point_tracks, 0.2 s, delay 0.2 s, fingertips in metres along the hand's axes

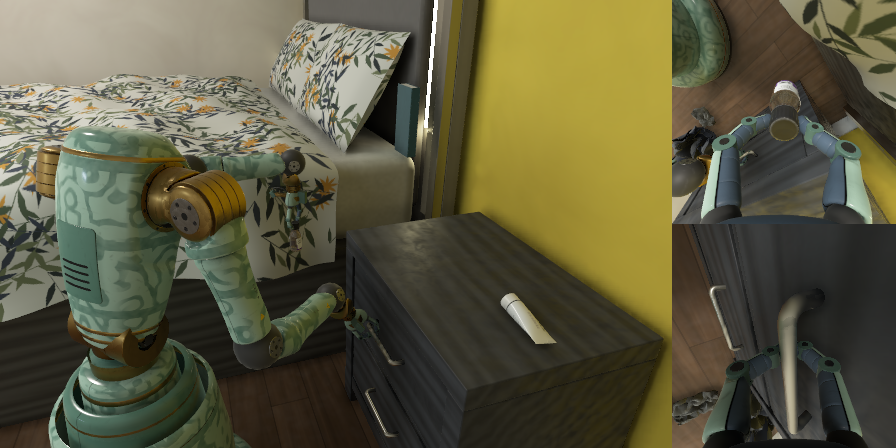R 92 270 1124, 61 61 51, 73 -68 -7, 0, tips 0 0 93, 0 3 95. L -110 2 1234, 0 90 43, 40 -39 83, 16, tips 0 14 95, 0 -13 95. Camera 1180, 0 -90 -44
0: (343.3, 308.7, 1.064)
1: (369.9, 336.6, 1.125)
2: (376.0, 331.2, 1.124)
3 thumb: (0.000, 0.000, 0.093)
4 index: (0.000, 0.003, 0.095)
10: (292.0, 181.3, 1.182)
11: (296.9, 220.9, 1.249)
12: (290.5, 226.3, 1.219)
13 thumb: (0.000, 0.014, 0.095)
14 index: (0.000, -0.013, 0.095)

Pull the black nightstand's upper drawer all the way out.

0: (342.4, 307.3, 1.061)
1: (369.3, 335.1, 1.123)
2: (375.3, 329.6, 1.122)
3 thumb: (0.000, 0.023, 0.072)
4 index: (0.000, -0.030, 0.057)
10: (291.8, 181.3, 1.182)
11: (295.5, 222.0, 1.243)
12: (291.7, 225.2, 1.225)
13 thumb: (0.000, -0.014, 0.077)
14 index: (0.000, 0.025, 0.060)
